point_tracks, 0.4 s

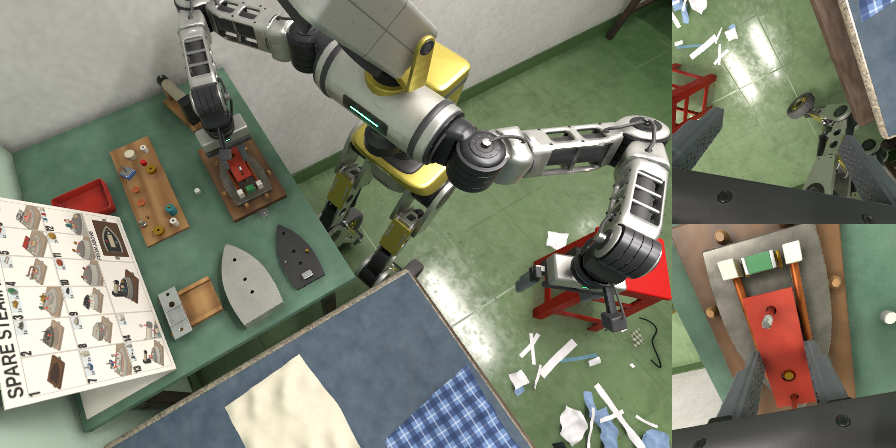R -258 -163 965, 2 43 90, -87 46 -20, 39. L 416 128 726, 1 43 90, -99 -14 8, 110. Base. Camera 863, -1 -43 -90
0: (220.0, 128.1, 0.857)
1: (244.3, 154.2, 0.971)
2: (223.1, 163.9, 0.959)
10: (589.0, 270.0, 0.617)
11: (517.1, 284.4, 0.731)
12: (587.2, 295.1, 0.720)
base: (0.000, 0.000, 0.000)

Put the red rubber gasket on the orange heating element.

0: (221.3, 131.1, 0.866)
1: (243.4, 157.3, 0.979)
2: (225.9, 165.4, 0.970)
